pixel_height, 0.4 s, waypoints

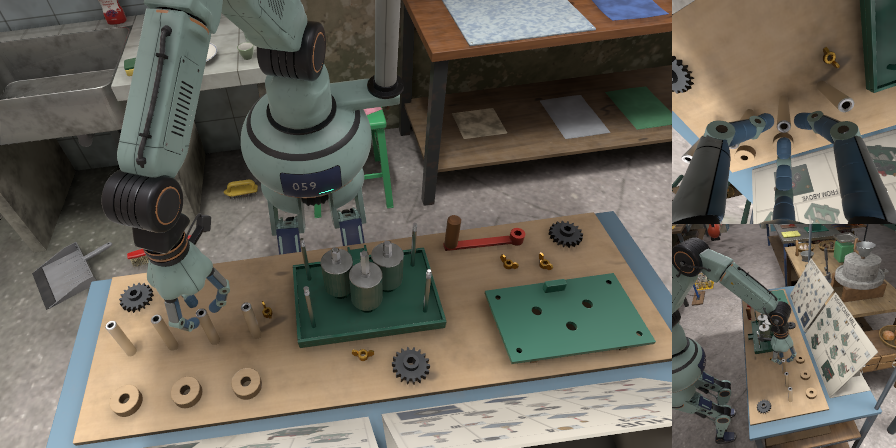R -277 679 448, 0 100 0, 70 -1 -72, 28, tips 0 -22 146, 19 11 147, -19 11 147. Base. Camera 795, -6 74 67, 100 8 0

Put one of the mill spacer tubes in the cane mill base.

R201312102500500500501t500500500i500500500m499500500 B500500500
